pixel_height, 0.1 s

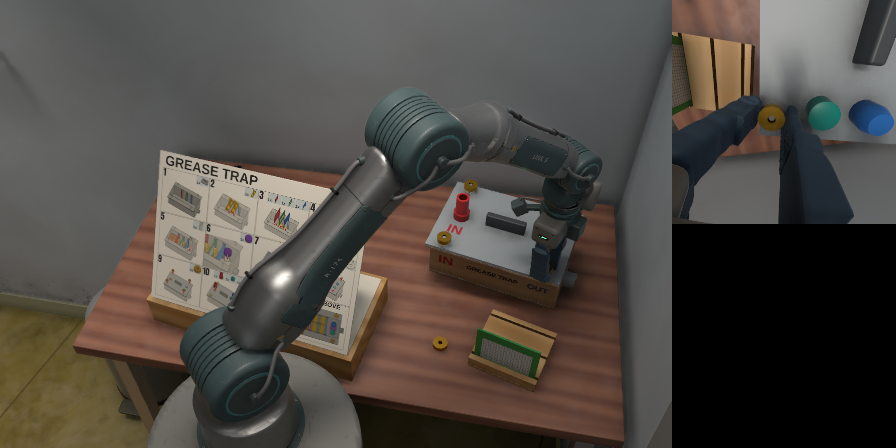R 343 1061 901, 1 100 0, 61 0 79, 27. Base. Camera 1197, -4 72 69, 100 6 0

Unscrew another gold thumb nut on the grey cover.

R544260138500440501496 B500500500
